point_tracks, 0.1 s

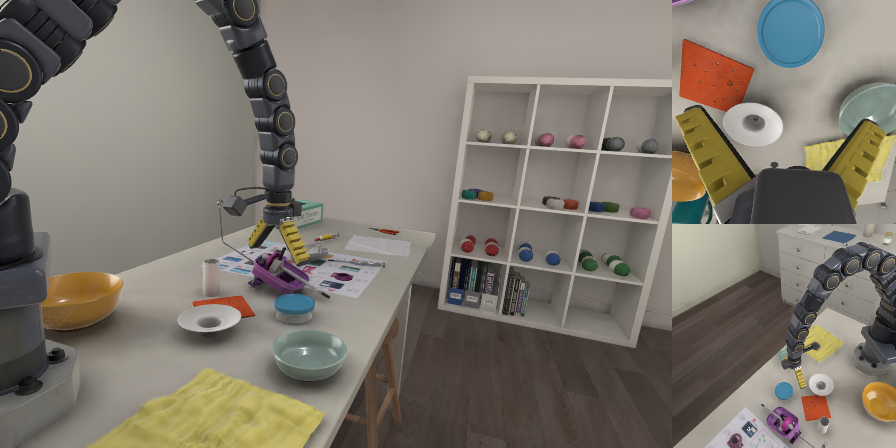R -104 56 704, -5 97 22, 73 19 -65, 88. Camera 1081, 7 -97 -22
0: (277.3, 187.2, 0.677)
1: (257.3, 247.9, 0.739)
2: (296.5, 262.9, 0.668)

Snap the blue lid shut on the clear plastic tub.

0: (271.0, 178.3, 0.664)
1: (250.8, 240.9, 0.726)
2: (290.1, 255.4, 0.655)
